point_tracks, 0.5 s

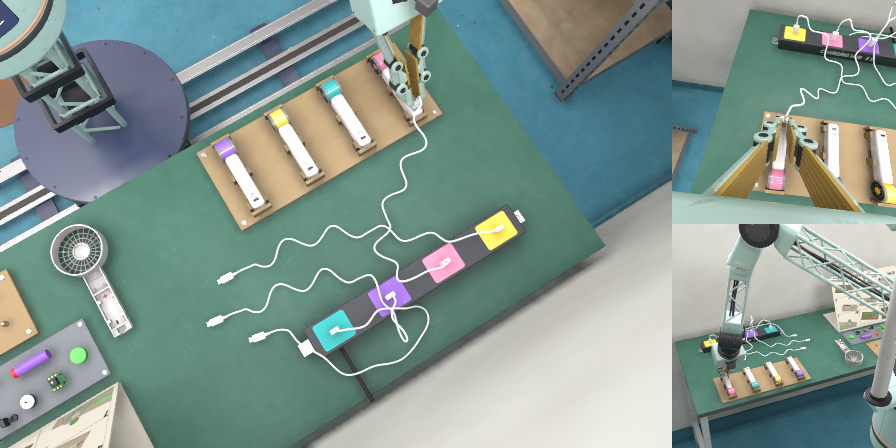R 131 -236 1015, 23 57 79, -85 51 -12, 11. Base. Camera 1024, 1 -20 -98
0: (400.4, 31.1, 0.921)
1: (417.3, 83.9, 1.017)
2: (402.4, 92.4, 1.014)
base: (0.000, 0.000, 0.000)

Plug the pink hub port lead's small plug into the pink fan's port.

0: (399.6, 36.3, 0.935)
1: (413.6, 89.3, 1.031)
2: (404.1, 94.8, 1.029)
